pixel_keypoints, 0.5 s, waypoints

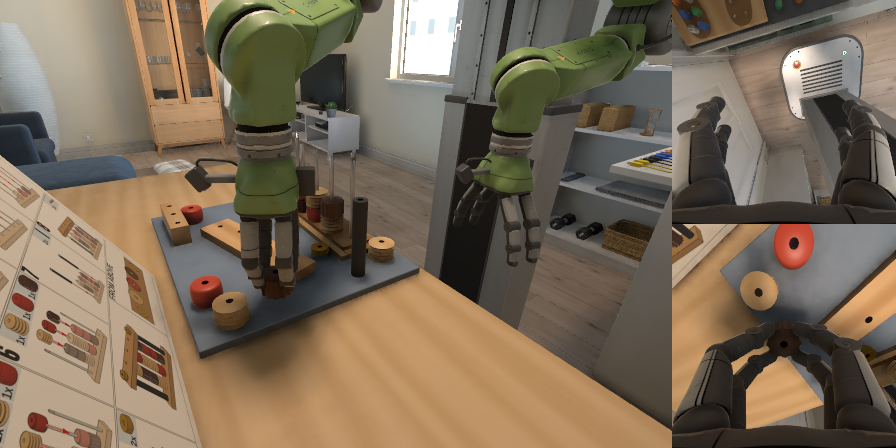R -76 59 450, 0 90 43, -1 -43 90, 18, tips 19 -17 146, 18 17 146, -18 16 146, -18 -16 146. L 274 21 625, 0 90 43, -28 -41 87, 126, tips 18 74 147, 18 -74 147, -18 -74 147, -18 74 147. Base. Camera 1095, 0 -90 -43

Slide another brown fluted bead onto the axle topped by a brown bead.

R479268678478402679483396641t499512495i501481492m501482493r501518493 L667418501628492501683546501 B500500500
